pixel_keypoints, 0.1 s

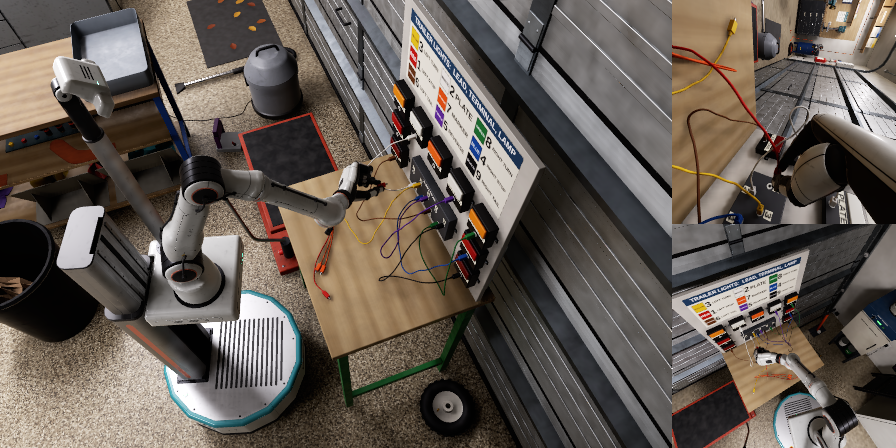R 143 -133 1680, 85 -3 52, -35 -78 52, 0, tips 21 52 176, 23 80 178, 9 64 89, -14 61 79, -31 59 72. Base. Camera 1564, -5 -53 -85

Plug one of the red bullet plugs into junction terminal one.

R520431516549435515547430515t504521493i503479492m500500500r500500500l501500500 B500500500
